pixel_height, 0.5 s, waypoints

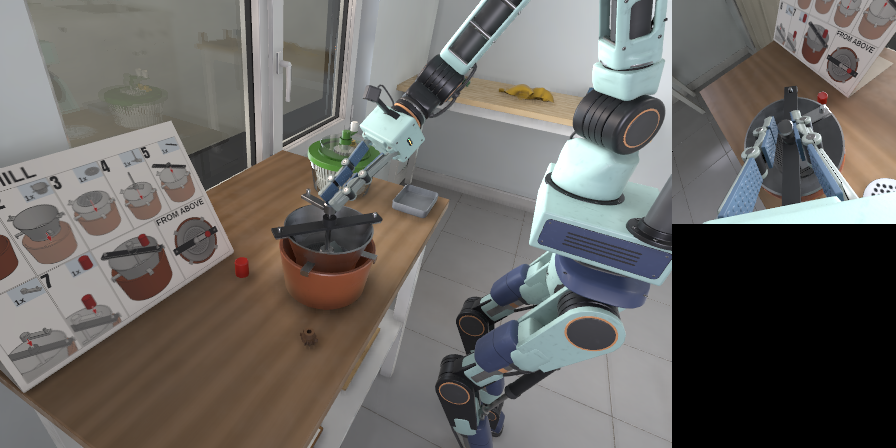R 26 340 620, -62 66 -41, -55 0 83, 22. Base. Camera 547, 4 55 84, 100 -8 0

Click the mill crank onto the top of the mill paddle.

R334199196500499500478 B500500500
